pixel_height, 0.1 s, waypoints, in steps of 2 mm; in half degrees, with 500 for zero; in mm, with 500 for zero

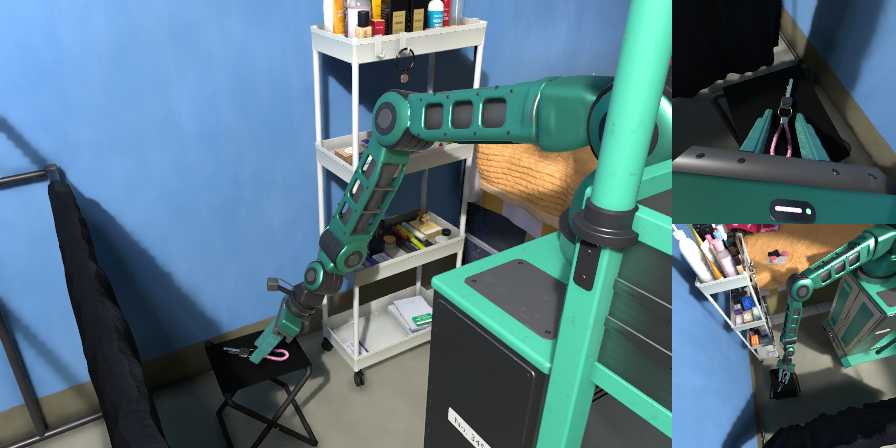R -206 931 1073, -60 80 6, 10 0 100, 44. Camera 1201, -1 48 88, 100 2 0

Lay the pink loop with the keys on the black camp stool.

R259343144500500498500
